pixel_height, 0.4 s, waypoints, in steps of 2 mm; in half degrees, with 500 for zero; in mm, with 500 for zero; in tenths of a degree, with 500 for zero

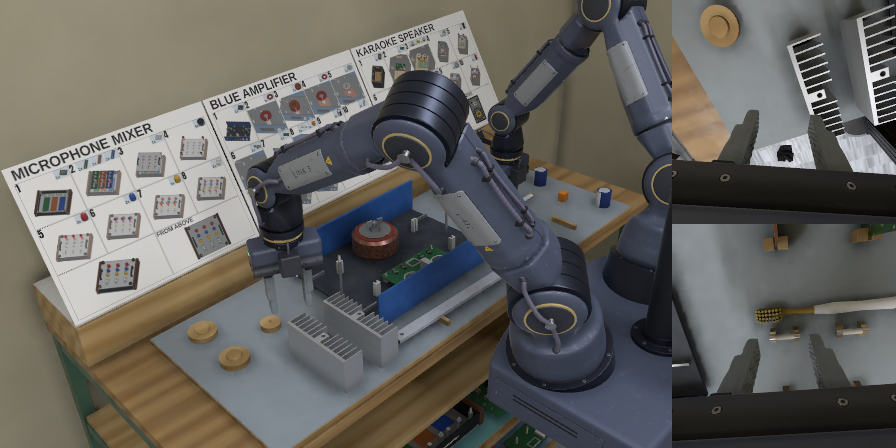R 323 837 1423, 0 100 0, 74 0 67, 46. L -120 718 958, 0 100 0, 96 0 28, 46. Base. Camera 1730, -3 51 86, 100 6 0

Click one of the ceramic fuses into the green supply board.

R501214437500500500500 L290300506 B500500500
